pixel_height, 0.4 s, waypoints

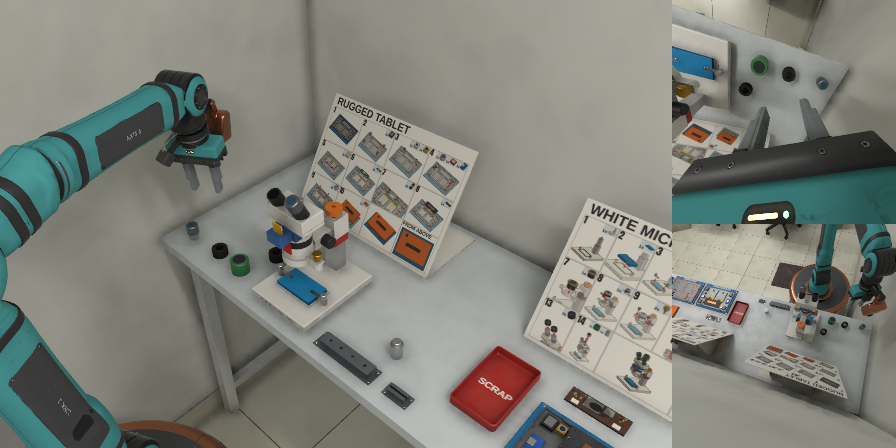R -298 717 1050, 4 99 10, -97 1 25, 44. Base. Camera 934, -2 62 78, 100 3 0

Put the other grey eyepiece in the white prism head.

R189208098494560513500 B500500500
